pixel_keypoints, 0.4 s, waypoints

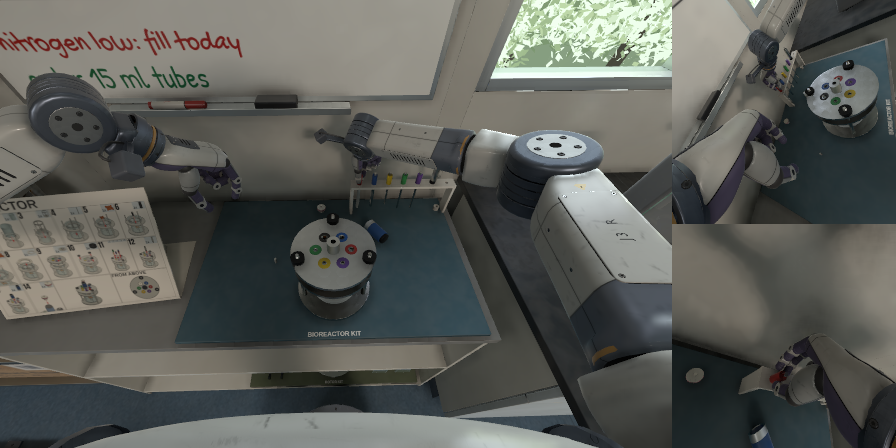R 71 -143 762, 1 64 77, 25 -74 62, 15, tips 15 32 124, 23 63 125, 6 61 125, -10 40 67, -22 39 60. L -216 -46 483, 0 64 77, -76 50 -41, 22, tips 15 -21 125, 15 -73 126, 6 -43 74, -10 -40 66, -21 -39 60. Base. Head 0 50. Camera 1436, 0 -64 -77

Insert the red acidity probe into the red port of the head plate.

R527373498522431503524423495t500502500i500494500m500498500r500500499l500500500 L359378498376468501395455496t500500500i500500500m500500500r500500500l500500500 B500500500 E497500
